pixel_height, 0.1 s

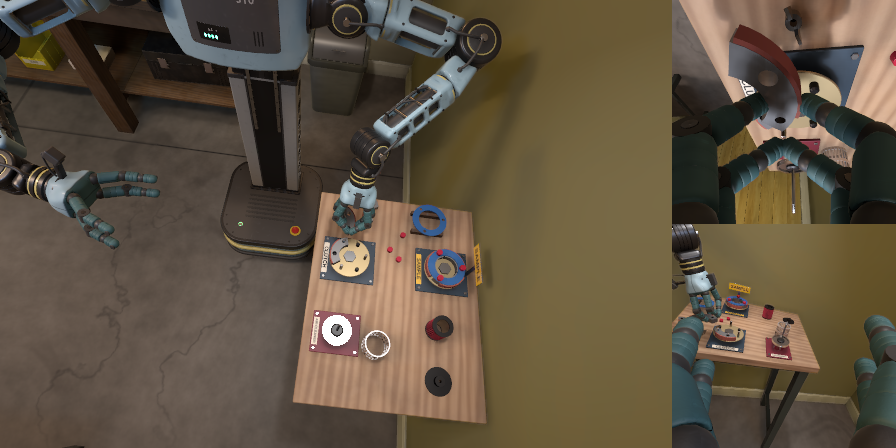R -312 599 304, 97 7 -25, -22 -29 -93, 112, tips 19 -66 131, 19 66 131, -19 66 131, -19 -66 131. L 107 813 388, -9 91 -41, 98 0 -20, 17, tips 19 17 130, 19 -17 131, -19 -6 126, -19 5 126. Base. Camera 906, 8 90 43, 100 -9 0

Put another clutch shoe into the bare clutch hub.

R130208307500500500500 L359235100500475500486t500478490i500533481m500519489r500482488 B500500500
